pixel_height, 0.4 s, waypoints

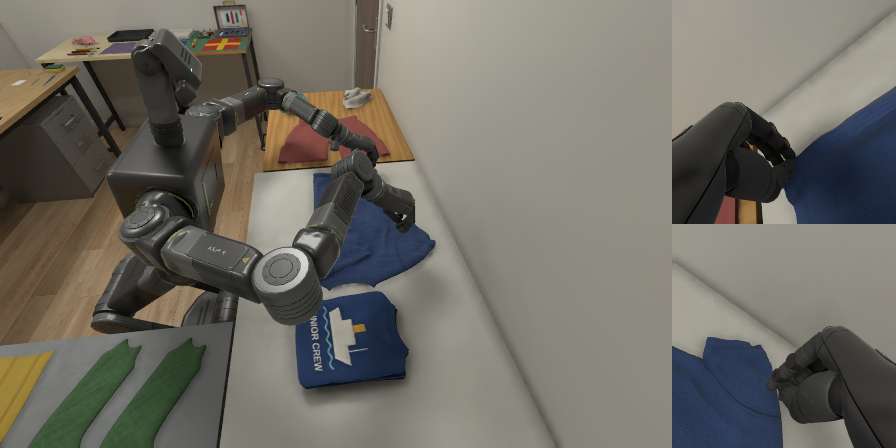R 149 591 578, 10 99 1, 99 -10 7, 0, tips 14 54 118, 25 50 126, 3 48 124, -12 53 122, -28 55 109. L 102 658 923, 24 97 2, -97 24 -7, 0, tips 16 -46 121, 20 -59 126, 5 -55 125, -12 -51 122, -28 -53 109. Base. Camera 709, -1 72 70, 100 2 0

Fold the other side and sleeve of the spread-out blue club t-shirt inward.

R406221111500500502520t497475505i500516502m500515502r500511500l500511500 L367165051500500500501t502479489i500519493m500507497r500500500l500500500 B500500500
